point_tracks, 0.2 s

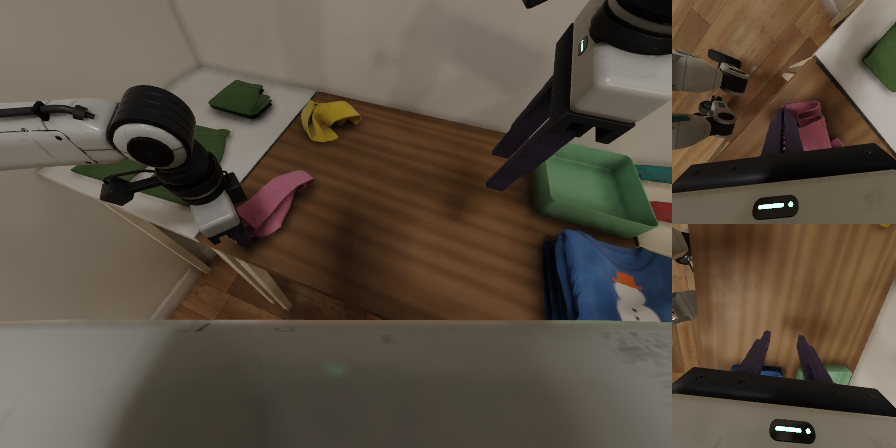R 241 -85 325, 6 38 92, 38 -87 33, 50. L -188 28 454, -3 48 88, -51 -76 40, 3. Base. Head 0 58. Camera 420, 0 -53 -85
0: (579.3, 85.9, 0.214)
1: (498.0, 183.5, 0.313)
2: (504.3, 145.9, 0.336)
10: (216.2, 204.0, 0.348)
11: (240.2, 232.3, 0.458)
12: (244.1, 241.3, 0.449)
base: (0.000, 0.000, 0.000)
head: (0.002, 1.018)

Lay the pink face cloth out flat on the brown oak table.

0: (578.7, 85.7, 0.214)
1: (497.7, 183.3, 0.313)
2: (504.1, 145.7, 0.336)
10: (213.7, 200.9, 0.339)
11: (238.9, 230.1, 0.449)
12: (242.1, 238.1, 0.442)
